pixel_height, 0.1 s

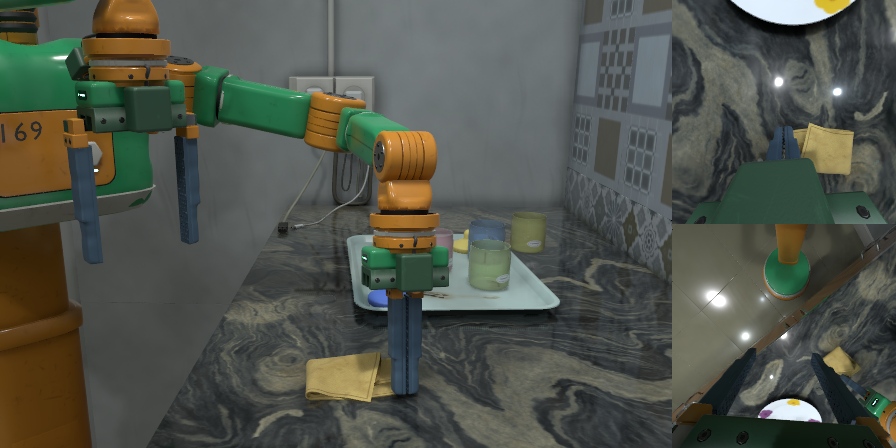R -173 150 533, 0 100 0, 74 0 67, 80. L 69 313 572, 1 98 -19, -98 -3 -20, 2. Camera 327, 0 25 97, 100 0 0

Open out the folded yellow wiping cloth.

R143240174505504499500 L404377018500500500498
